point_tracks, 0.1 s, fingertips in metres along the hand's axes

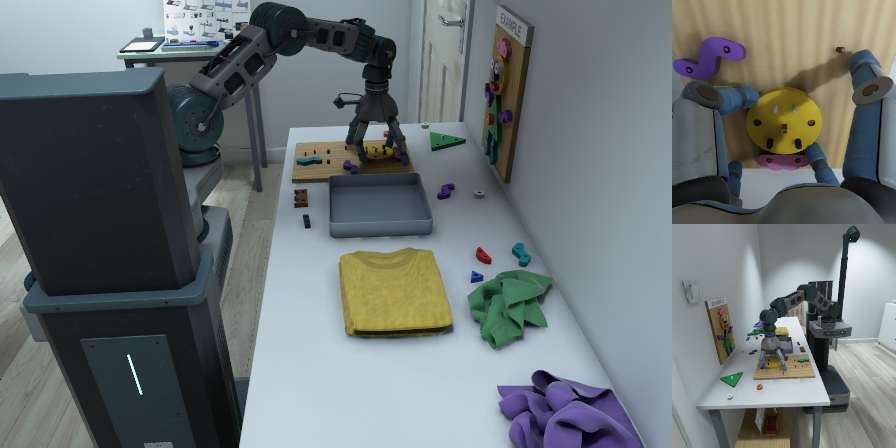R 107 -197 1443, 3 84 54, 70 -41 59, 83, tips 0 -50 157, 98 0 156, 0 51 158, -97 0 156. Base. Camera 644, -3 -84 -54
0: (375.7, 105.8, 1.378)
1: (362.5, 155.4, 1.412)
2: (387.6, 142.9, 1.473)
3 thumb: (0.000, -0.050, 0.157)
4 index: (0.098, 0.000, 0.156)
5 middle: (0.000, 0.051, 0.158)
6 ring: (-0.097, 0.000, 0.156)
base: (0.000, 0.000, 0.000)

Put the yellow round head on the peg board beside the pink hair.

0: (375.7, 106.7, 1.379)
1: (364.4, 155.2, 1.418)
2: (385.8, 144.4, 1.470)
3 thumb: (0.000, -0.040, 0.155)
4 index: (0.097, 0.000, 0.156)
5 middle: (0.000, 0.034, 0.154)
6 ring: (-0.098, 0.000, 0.155)
